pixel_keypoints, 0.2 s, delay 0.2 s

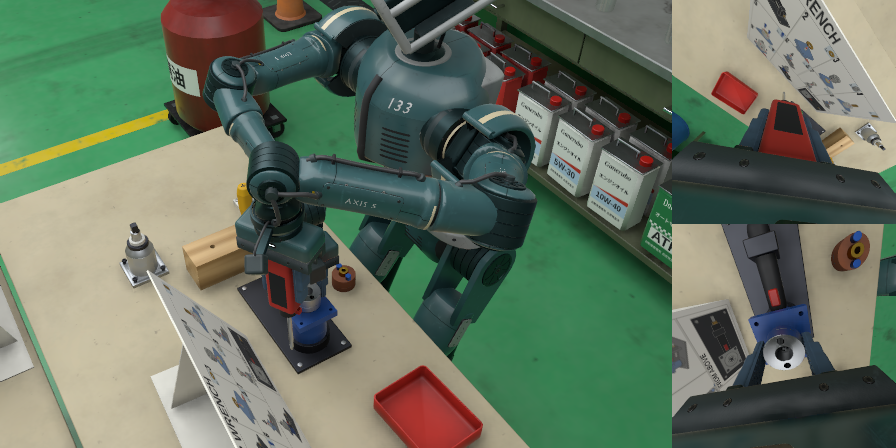R -52 130 1385, 1 73 68, 85 -36 38, 49. L -71 88 1069, 2 72 70, -88 -32 36, 42. Base. Camera 1163, -1 -73 -68

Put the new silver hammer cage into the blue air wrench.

R468537502458615504482598500 L442499500434582497462599502 B500500500
